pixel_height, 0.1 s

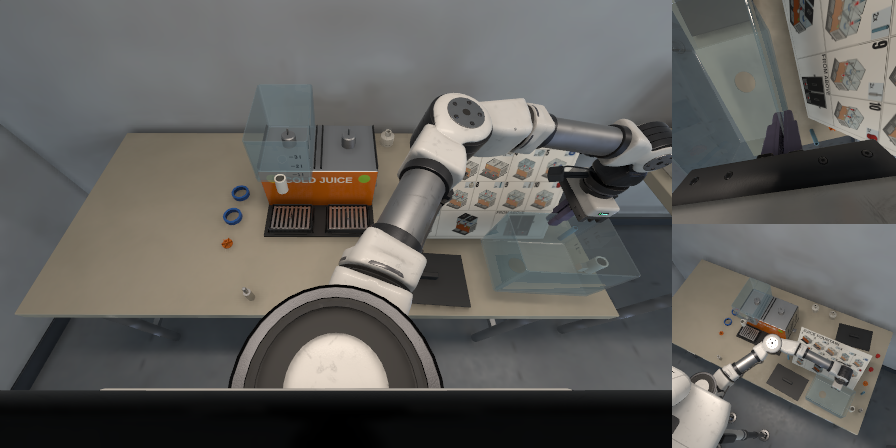R 523 537 350, 0 100 1, 5 -1 100, 3. Base. Head 0 58. Camera 725, 0 85 53, 100 0 0

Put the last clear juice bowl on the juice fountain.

R555216196499500500497 B500500500 E500500
